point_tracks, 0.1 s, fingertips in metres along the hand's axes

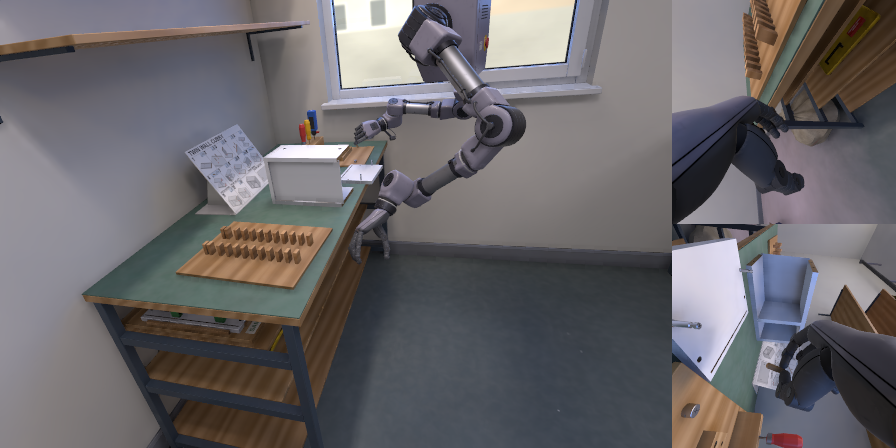R 86 -383 1741, -79 40 47, -40 26 -88, 0, tips 15 40 108, 22 57 110, 5 45 63, -12 42 56, -28 40 51. L 106 97 1076, 16 98 -11, 98 -16 -6, 65, tips 15 -6 124, 24 -87 125, 5 -87 125, -14 -86 122, -36 -87 109. Base. Camera 1417, -11 -88 -47
0: (374.6, 128.8, 1.684)
1: (354.0, 141.8, 1.750)
2: (352.5, 142.1, 1.732)
3 thumb: (0.015, 0.040, 0.108)
4 index: (0.022, 0.057, 0.110)
5 middle: (0.005, 0.045, 0.063)
6 ring: (-0.012, 0.042, 0.056)
7 little: (-0.028, 0.040, 0.051)
10: (364.6, 216.0, 1.088)
11: (385.9, 254.0, 1.073)
12: (356.9, 258.7, 1.078)
13 thumb: (0.015, -0.006, 0.124)
14 index: (0.024, -0.087, 0.125)
15 middle: (0.005, -0.087, 0.125)
16 ring: (-0.014, -0.086, 0.122)
17 little: (-0.036, -0.087, 0.109)
base: (0.000, 0.000, 0.000)

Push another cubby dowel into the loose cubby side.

0: (375.2, 138.7, 1.705)
1: (354.9, 151.2, 1.771)
2: (353.4, 151.6, 1.753)
3 thumb: (0.017, 0.047, 0.104)
4 index: (0.021, 0.049, 0.106)
7 little: (-0.027, 0.039, 0.052)
10: (364.5, 216.1, 1.088)
11: (385.8, 254.1, 1.073)
12: (356.9, 258.7, 1.078)
13 thumb: (0.015, -0.007, 0.124)
16 ring: (-0.014, -0.087, 0.122)
17 little: (-0.037, -0.087, 0.109)
